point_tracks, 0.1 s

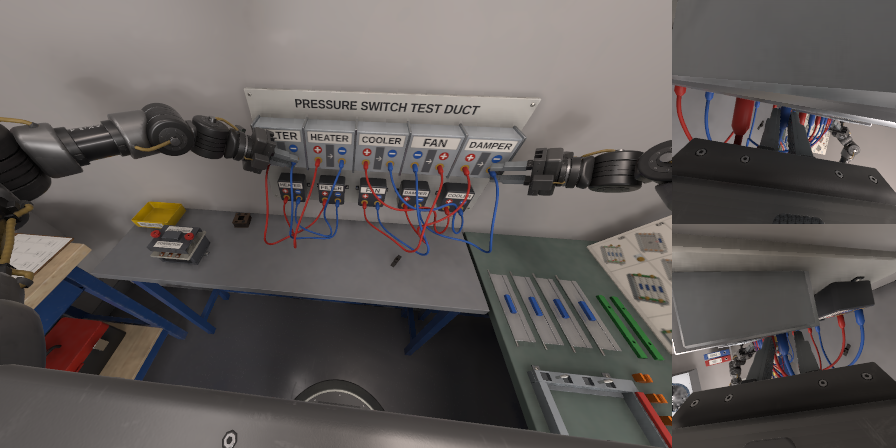R 428 -137 601, -77 -14 63, 42 63 65, 28. L -125 -177 635, 78 8 62, 57 -50 -65, 12. Base. Head 6 49. Camera 1533, 0 -66 -75
0: (556.7, 171.9, 0.526)
1: (495.1, 164.9, 0.585)
2: (494.3, 178.9, 0.617)
10: (247.7, 148.1, 0.560)
11: (293.6, 156.4, 0.624)
12: (288.5, 164.2, 0.645)
base: (0.000, 0.000, 0.000)
head: (0.099, 0.850)

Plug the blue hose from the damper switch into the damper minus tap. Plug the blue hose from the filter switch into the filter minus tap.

0: (556.4, 171.7, 0.526)
1: (494.8, 164.8, 0.585)
2: (494.0, 178.8, 0.617)
10: (247.4, 149.1, 0.558)
11: (292.4, 158.0, 0.626)
12: (289.2, 162.9, 0.640)
